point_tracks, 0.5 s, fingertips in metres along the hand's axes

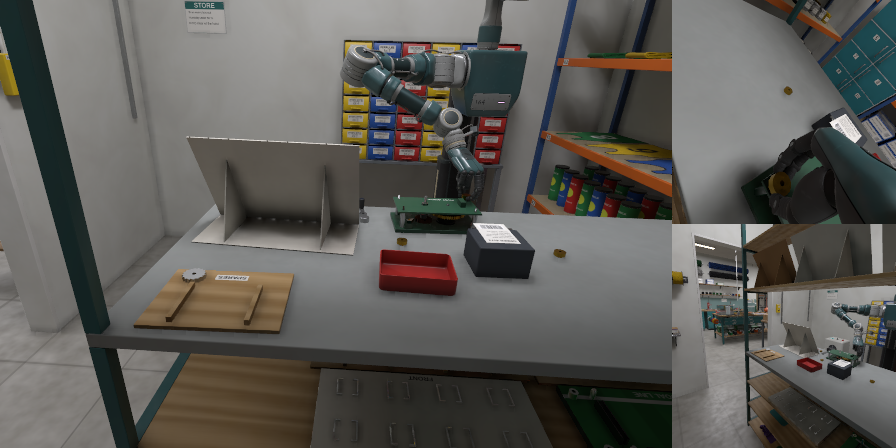R 389 -87 1184, -4 92 39, 50 36 -79, 20, tips 13 29 124, 24 64 125, 6 64 125, -10 43 56, -22 42 51. Base. Camera 455, 2 -92 -39
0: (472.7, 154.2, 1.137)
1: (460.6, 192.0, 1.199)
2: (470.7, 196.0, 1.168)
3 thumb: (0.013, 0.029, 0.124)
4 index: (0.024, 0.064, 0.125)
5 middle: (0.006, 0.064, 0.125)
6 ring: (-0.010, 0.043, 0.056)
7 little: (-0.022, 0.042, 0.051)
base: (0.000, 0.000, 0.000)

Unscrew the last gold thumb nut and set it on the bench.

0: (472.7, 154.1, 1.136)
1: (462.9, 191.5, 1.203)
2: (469.4, 196.4, 1.163)
3 thumb: (0.014, 0.026, 0.125)
4 index: (0.024, 0.068, 0.124)
5 middle: (0.006, 0.067, 0.125)
7 little: (-0.021, 0.042, 0.051)
